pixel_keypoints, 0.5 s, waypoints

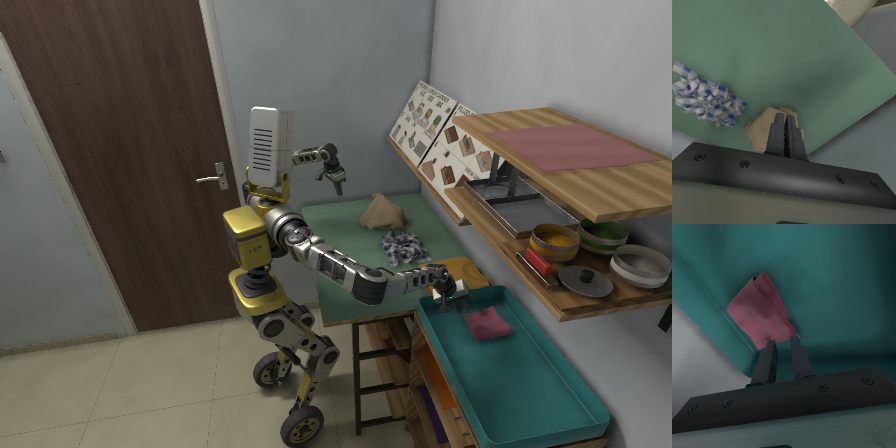R 438 292 1334, 57 64 51, -82 39 42, 20. L 16 -143 1752, 23 76 60, -50 -44 75, 3. Base. Camera 1826, -5 -85 -53

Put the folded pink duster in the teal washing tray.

R611593497630621498619626498 L496418500500449503505454497 B500500500
